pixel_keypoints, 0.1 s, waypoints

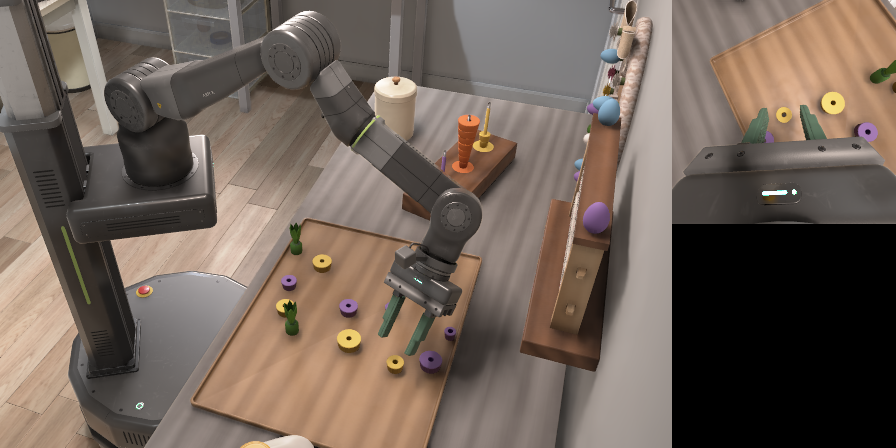R 101 185 1119, -38 90 21, -73 -44 53, 45. Base. Camera 934, -1 -77 -64

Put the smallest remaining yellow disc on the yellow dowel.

R590582502576695502545664501 B500500500
